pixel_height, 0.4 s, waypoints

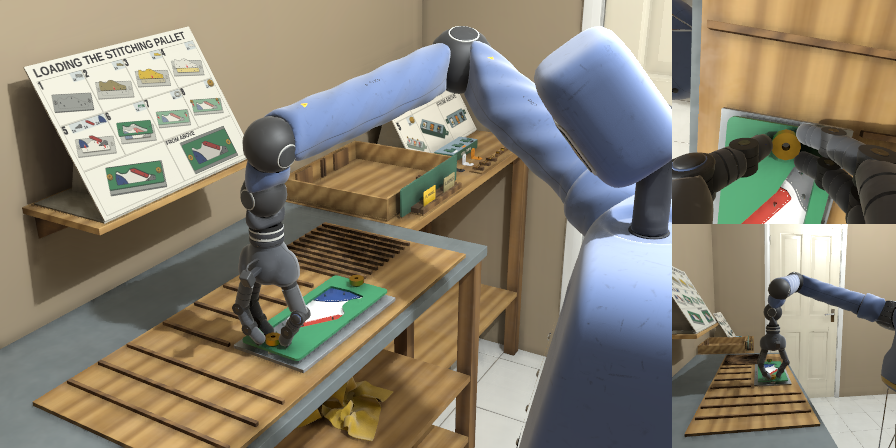R -136 766 1318, 0 100 0, -88 0 47, 22, tips 0 -23 177, 15 22 178, -15 22 178. Base. Camera 826, -1 39 92, 100 3 0

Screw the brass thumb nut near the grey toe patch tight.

R273332059500501500511t500494499i500505500m500505500 B500500500
